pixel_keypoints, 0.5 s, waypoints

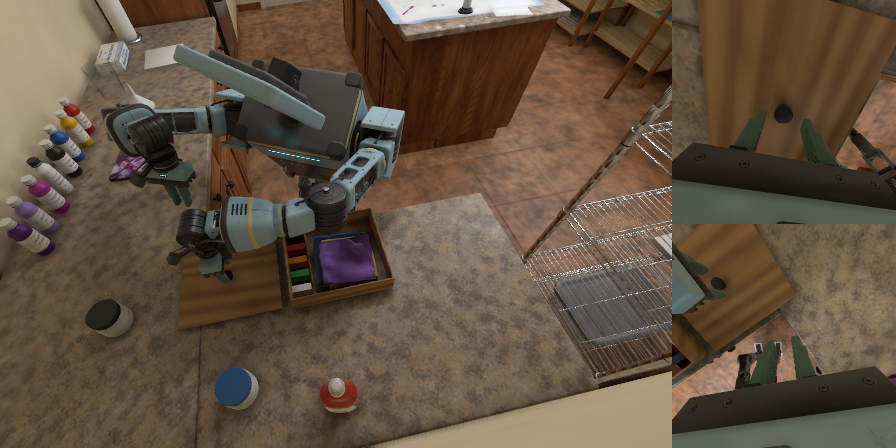R -426 -64 890, 0 69 72, -99 -12 12, 22. L -312 130 900, 5 57 82, -18 -80 57, 50. Base. Camera 1763, -5 -57 -82

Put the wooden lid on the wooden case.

L377544531 B500500500
